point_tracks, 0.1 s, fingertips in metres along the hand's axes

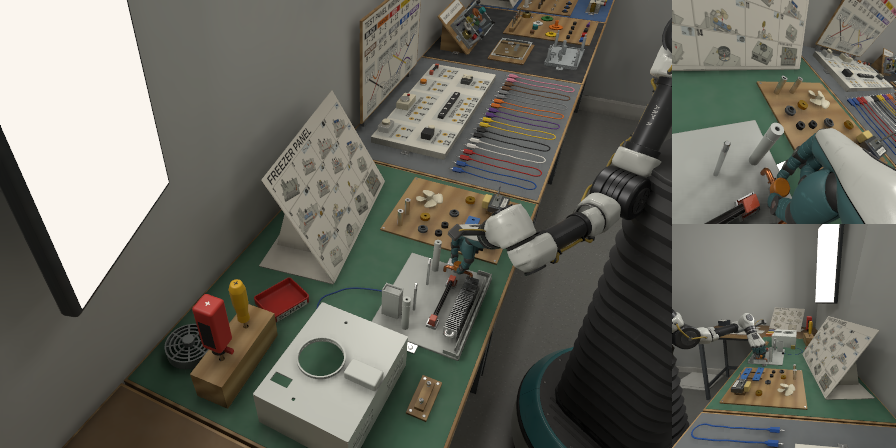R 278 91 1264, -11 78 61, -21 -62 76, 6, tips 16 32 124, 16 61 125, 7 45 64, -10 42 57, -22 41 52. Base. Camera 927, -3 -76 -64
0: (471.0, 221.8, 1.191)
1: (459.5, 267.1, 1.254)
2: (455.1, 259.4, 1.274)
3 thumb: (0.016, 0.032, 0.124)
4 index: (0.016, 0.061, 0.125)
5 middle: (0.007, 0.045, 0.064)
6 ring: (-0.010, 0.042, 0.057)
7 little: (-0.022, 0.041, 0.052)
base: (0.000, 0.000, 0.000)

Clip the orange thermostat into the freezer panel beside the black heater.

0: (470.6, 225.1, 1.197)
1: (458.9, 269.1, 1.263)
2: (455.6, 263.2, 1.278)
3 thumb: (0.020, 0.065, 0.108)
4 index: (0.022, 0.028, 0.109)
5 middle: (0.007, 0.045, 0.063)
6 ring: (-0.010, 0.043, 0.056)
